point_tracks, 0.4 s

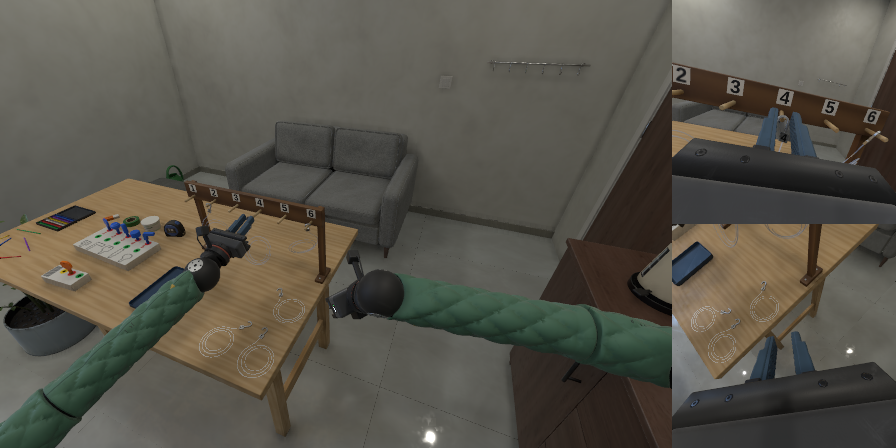R 2 188 734, -39 28 88, 83 -31 46, 22. L -269 -13 888, 36 -69 63, 93 21 -30, 18. Camera 730, 0 -83 -55
0: (358.0, 295.5, 0.629)
1: (328.9, 302.2, 0.724)
2: (342.9, 295.1, 0.744)
10: (221.5, 248.4, 0.813)
11: (250.9, 220.1, 0.883)
12: (240.3, 217.5, 0.894)

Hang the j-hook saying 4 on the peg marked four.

0: (357.9, 295.5, 0.629)
1: (328.9, 302.2, 0.724)
2: (342.8, 295.0, 0.744)
10: (225.4, 245.8, 0.822)
11: (251.6, 217.4, 0.895)
12: (246.0, 216.1, 0.901)
